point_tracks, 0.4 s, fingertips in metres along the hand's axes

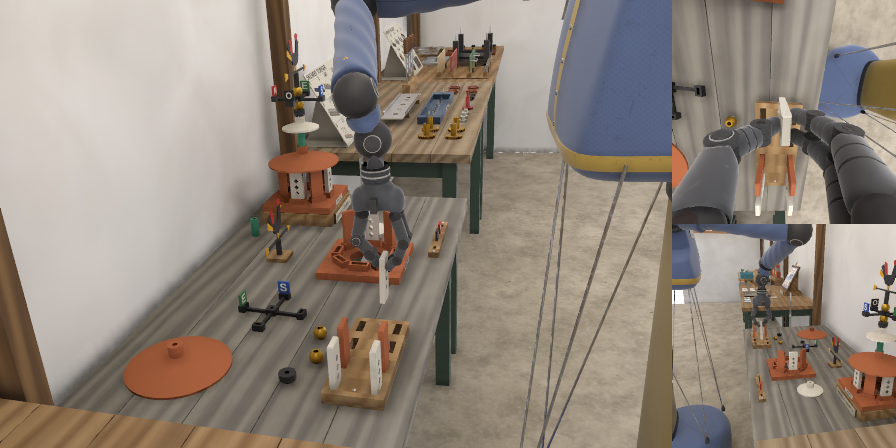R 101 75 1426, 10 93 37, 96 0 -28, 6, tips 0 -14 176, 15 15 178, -15 15 178. Base. Camera 784, -6 -92 -38
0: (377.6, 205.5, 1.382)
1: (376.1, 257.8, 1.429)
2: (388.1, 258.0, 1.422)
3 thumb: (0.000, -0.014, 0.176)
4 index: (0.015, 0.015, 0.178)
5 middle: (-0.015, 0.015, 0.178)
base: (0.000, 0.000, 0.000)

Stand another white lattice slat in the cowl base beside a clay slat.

0: (356.1, 187.7, 1.467)
1: (357.3, 237.6, 1.513)
2: (365.8, 237.6, 1.508)
3 thumb: (0.000, 0.005, 0.167)
4 index: (0.015, 0.000, 0.172)
5 middle: (-0.015, 0.001, 0.172)
